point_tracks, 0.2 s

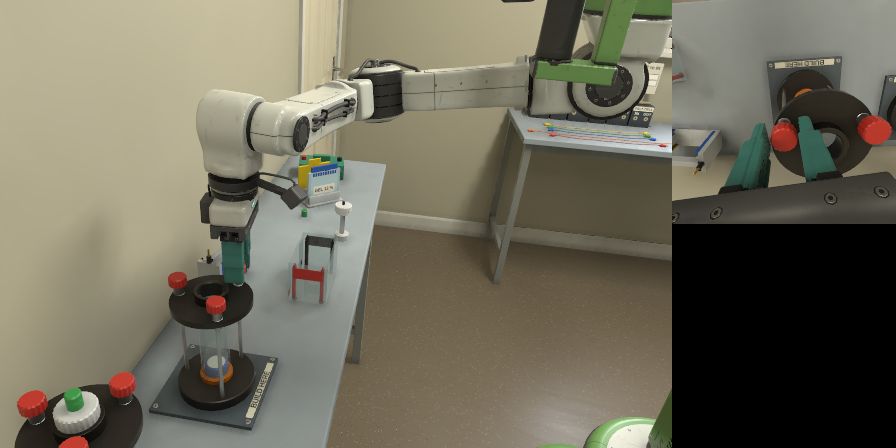R -148 65 758, -6 88 47, -5 46 -88, 32. Base. Camera 619, 5 -88 -46
0: (233.9, 193.4, 0.702)
1: (240.2, 257.2, 0.781)
2: (232.6, 275.8, 0.735)
base: (0.000, 0.000, 0.000)

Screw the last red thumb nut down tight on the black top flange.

0: (232.7, 193.1, 0.701)
1: (231.4, 257.6, 0.777)
2: (241.1, 275.1, 0.737)
